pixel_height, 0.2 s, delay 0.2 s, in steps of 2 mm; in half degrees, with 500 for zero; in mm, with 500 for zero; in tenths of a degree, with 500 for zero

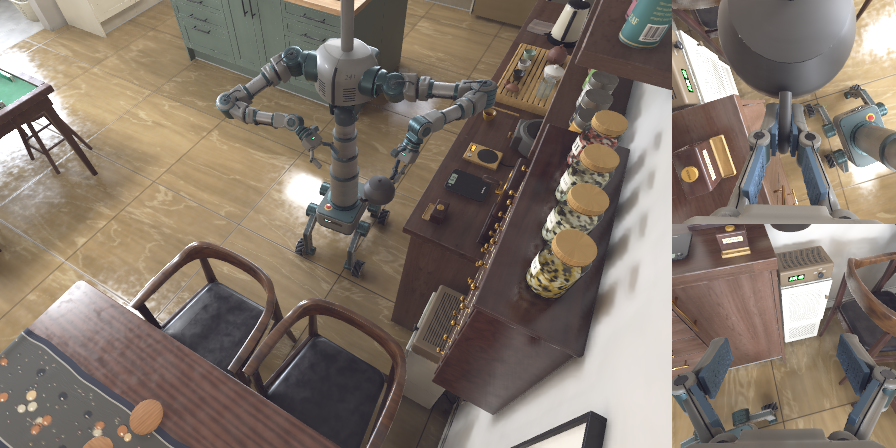R -41 1222 1225, 68 41 -61, -68 1 -74, 96. L 211 1173 1078, -36 88 -31, -65 0 76, 8. Base. Camera 2268, -1 81 59, 100 1 0

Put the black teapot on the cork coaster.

R328160522500500500500 L393178547500500500492 B543502403
